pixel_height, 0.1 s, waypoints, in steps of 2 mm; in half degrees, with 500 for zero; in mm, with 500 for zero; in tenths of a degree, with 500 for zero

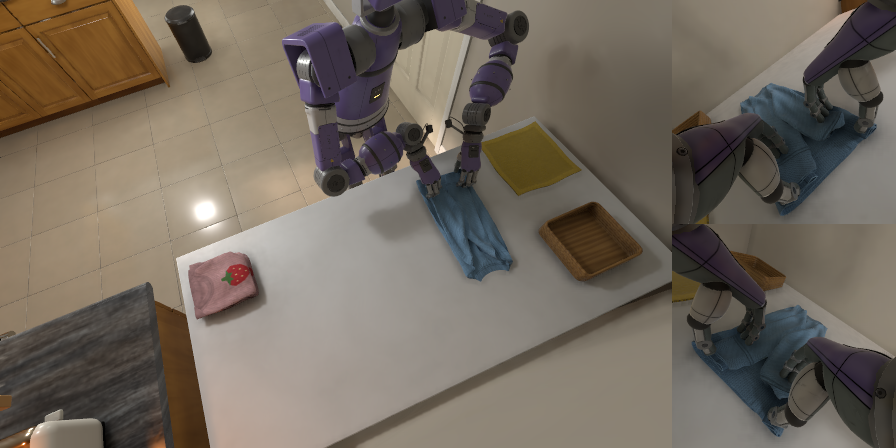R 243 1007 678, 9 99 5, 50 0 -86, 47, tips 15 16 124, 21 77 125, 4 78 125, -12 78 122. L 351 1007 708, -10 99 -1, -4 0 100, 46, tips 15 -16 124, 21 -77 126, 4 -78 125, -12 -78 121. Base. Camera 1833, -8 88 47, 100 9 0

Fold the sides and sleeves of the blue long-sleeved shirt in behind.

R428185412500499500501t500500500i500500500m500501500r500500500 L457176412500500500501t500500500i500500500m500500500r500500500 B500500500
